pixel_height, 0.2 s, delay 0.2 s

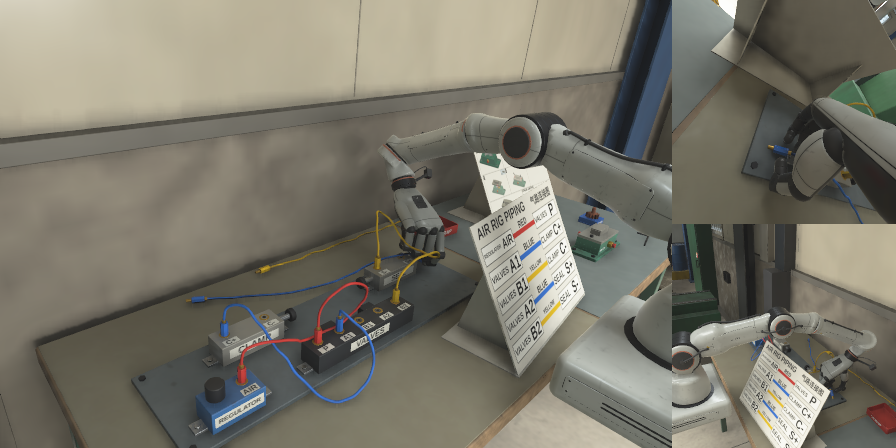R 250 605 1113, -6 100 -5, 51 -1 -86, 17, tips 24 39 155, 24 94 157, 9 61 105, -14 57 94, -30 56 84. Base. Camera 627, 2 42 91, 100 -5 0

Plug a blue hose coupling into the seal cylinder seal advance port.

R416261020500500500495t500505500i500495500m500500500r500500500l500500500 B500500500
